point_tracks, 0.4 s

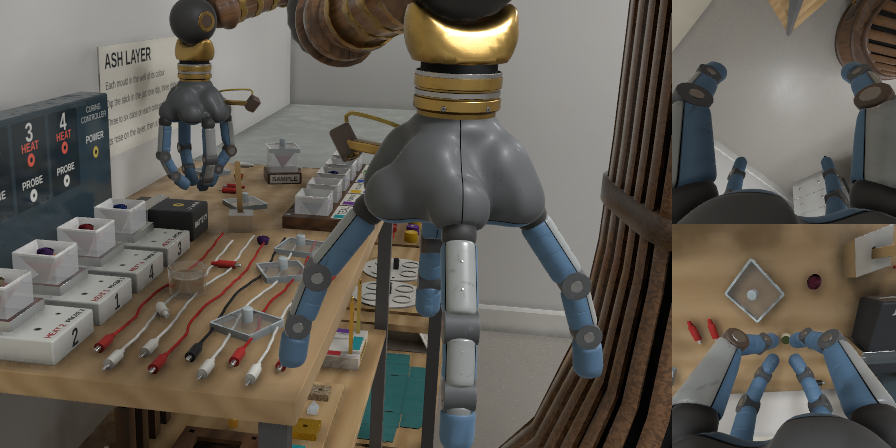R -254 -83 1511, -2 96 28, -86 12 -50, 28, tips 0 -24 179, 24 0 179, 0 24 179, -24 0 179. L 78 96 618, -3 96 27, 3 -27 96, 195, tips 0 110 179, 110 0 179, 0 -110 179, -110 0 179. Camera 399, 3 -96 -27
0: (194.8, 112.3, 1.478)
1: (208.9, 176.3, 1.523)
2: (184.0, 178.9, 1.499)
3: (0.000, -0.024, 0.179)
4: (0.024, 0.000, 0.179)
5: (0.000, 0.024, 0.179)
6: (-0.024, 0.000, 0.179)
10: (449.4, 195.7, 0.585)
11: (427.3, 298.9, 0.722)
12: (455.7, 423.5, 0.515)
13: (0.000, 0.110, 0.179)
14: (0.110, 0.000, 0.179)
15: (0.000, -0.110, 0.179)
16: (-0.110, 0.000, 0.179)

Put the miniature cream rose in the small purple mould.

0: (193.5, 115.1, 1.478)
1: (207.2, 179.0, 1.523)
2: (182.1, 181.5, 1.499)
10: (450.0, 195.4, 0.586)
11: (427.7, 298.5, 0.722)
12: (456.3, 423.2, 0.515)
